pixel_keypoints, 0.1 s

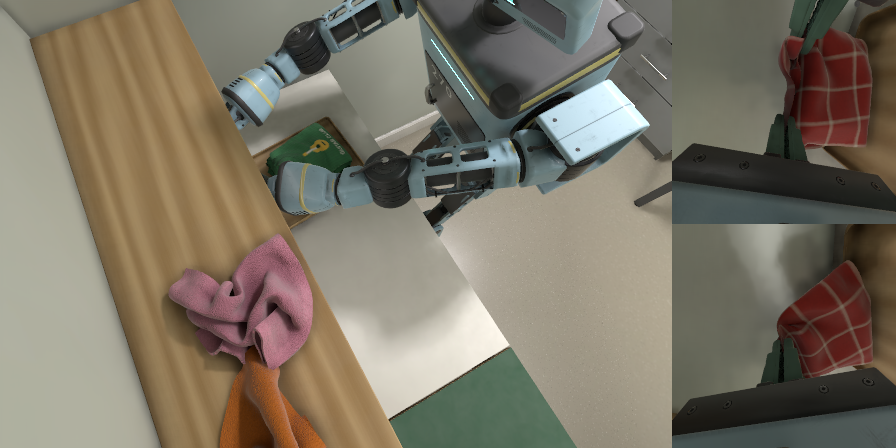R -416 -65 966, -57 82 6, 35 18 92, 3. L -357 13 937, -85 46 25, 35 13 93, 3. Base. Camera 1044, 0 -35 -94

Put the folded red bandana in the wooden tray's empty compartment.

R365400499340458506343460498 L397469502363505501359503508
